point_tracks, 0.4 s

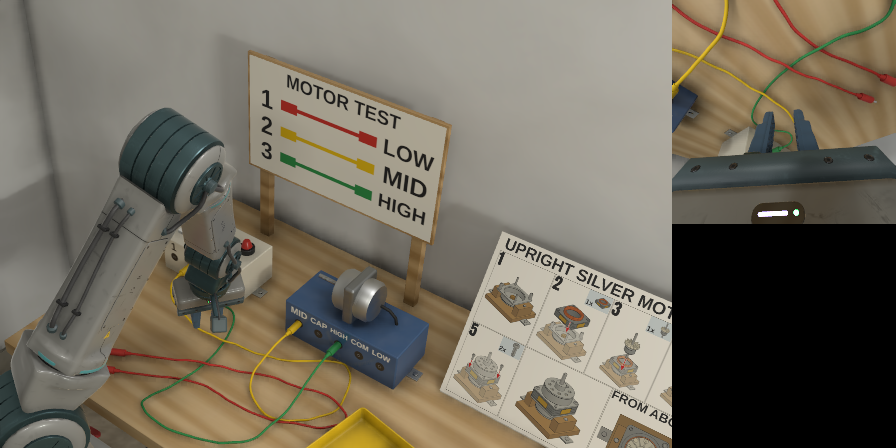R -227 164 1486, -17 55 81, -93 17 -31, 24. Base. Camera 1901, 5 -80 -60
0: (208.3, 283.1, 1.388)
1: (217.0, 314.8, 1.492)
2: (192.4, 320.0, 1.479)
base: (0.000, 0.000, 0.000)

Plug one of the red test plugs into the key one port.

0: (166.4, 278.5, 1.399)
1: (160.0, 312.0, 1.497)
2: (143.0, 326.1, 1.467)
